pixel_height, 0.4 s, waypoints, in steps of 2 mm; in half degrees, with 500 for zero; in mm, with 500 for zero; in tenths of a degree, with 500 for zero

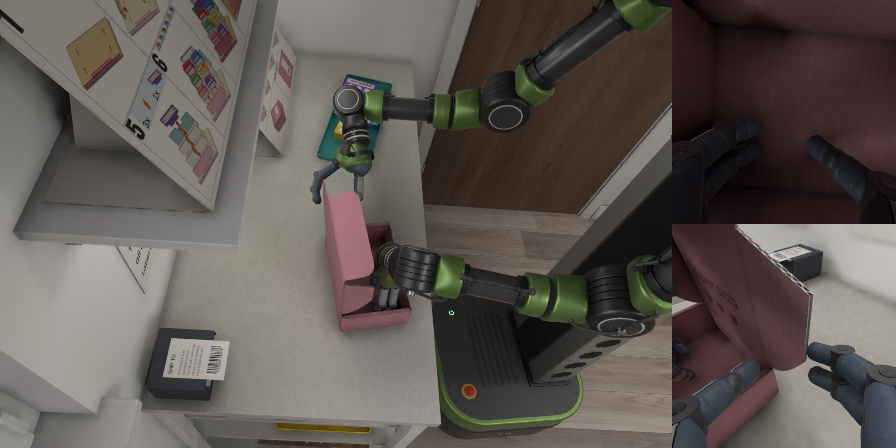R 44 904 658, -46 47 -75, -86 0 52, 40, tips 0 -30 146, 12 28 146, -12 28 146. L 158 1002 485, -13 99 -4, -16 2 99, 39, tips 0 28 146, 12 -28 147, -12 -28 147. Base. Camera 1823, 6 83 55, 100 -7 0

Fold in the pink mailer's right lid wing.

R348209459500500500499t500500500i500500500m500500500 L375293406500500501503t500504501i500500500m500501501 B500500500
